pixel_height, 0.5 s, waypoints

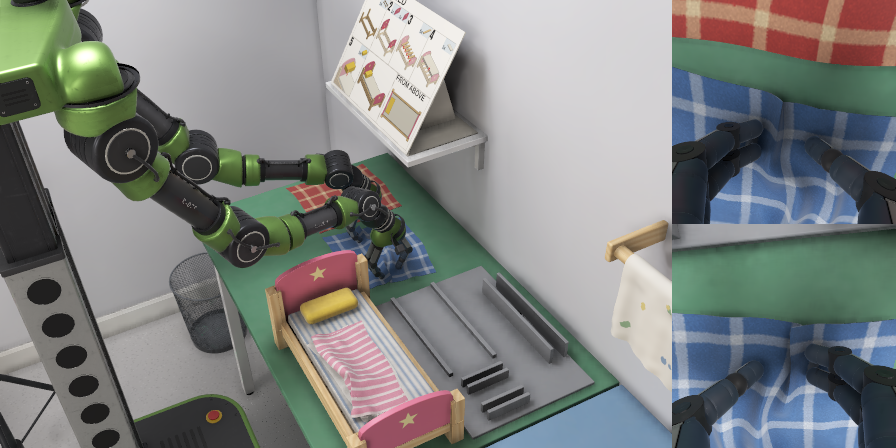R 31 1283 1473, -2 100 -1, -91 -2 -41, 36, tips 0 -27 145, 12 27 146, -12 27 146. L -20 1283 1622, -1 100 -1, 91 1 41, 37, tips 0 27 145, 12 -27 147, -12 -27 147. Base. Camera 1292, -5 61 79, 100 8 0

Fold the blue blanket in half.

R388268005500500500505t500496501i500500501m500500500 L366232005500500501504t500504501i500500499m500500500 B500500500
